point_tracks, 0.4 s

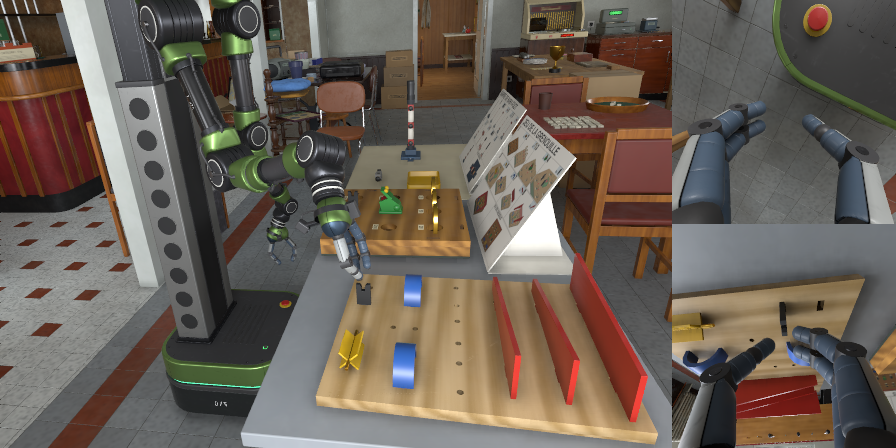R 44 85 894, 40 86 31, 21 -42 88, 19, tips 0 -19 145, 12 18 147, -12 17 146. L -211 147 1934, 26 93 25, -96 29 -7, 40, tips 0 29 146, 12 -28 147, -12 -28 147. Base. Camera 1284, -7 -91 -40
0: (333.2, 212.8, 0.856)
1: (356.1, 271.9, 0.877)
2: (359.5, 261.8, 0.911)
3: (0.000, -0.019, 0.145)
4: (0.012, 0.018, 0.147)
5: (-0.012, 0.017, 0.146)
10: (276.1, 231.6, 1.903)
11: (277.6, 260.2, 1.932)
12: (291.4, 256.1, 1.936)
13: (0.000, 0.029, 0.146)
14: (0.012, -0.028, 0.147)
15: (-0.012, -0.028, 0.147)
base: (0.000, 0.000, 0.000)

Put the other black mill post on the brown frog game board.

0: (333.6, 215.0, 0.859)
1: (356.5, 273.9, 0.879)
2: (359.9, 263.7, 0.914)
3: (0.000, -0.018, 0.145)
10: (276.2, 231.6, 1.904)
11: (277.6, 260.2, 1.932)
12: (291.4, 256.1, 1.936)
